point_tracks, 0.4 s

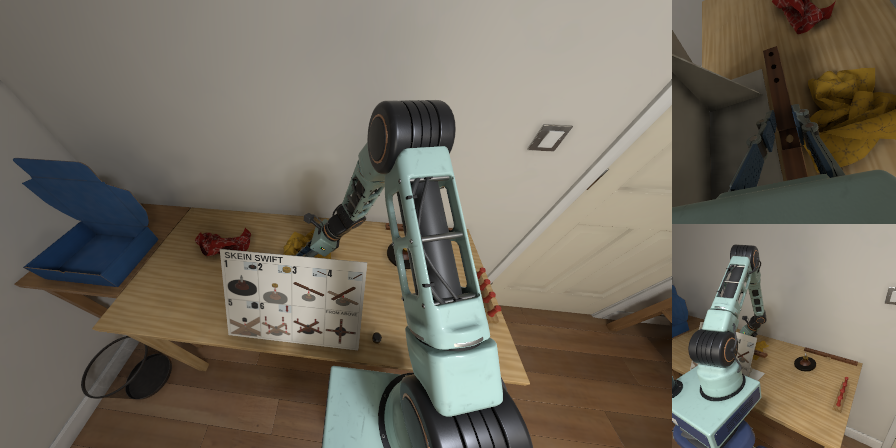R -129 125 804, -62 54 58, 11 -67 74, 29. Base. Camera 780, 0 -69 -72
0: (318.3, 241.5, 0.734)
1: (297.5, 263.2, 0.786)
2: (300.7, 252.5, 0.822)
base: (0.000, 0.000, 0.000)

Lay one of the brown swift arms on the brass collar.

0: (348.6, 228.9, 0.736)
1: (326.5, 248.6, 0.797)
2: (327.2, 244.4, 0.812)
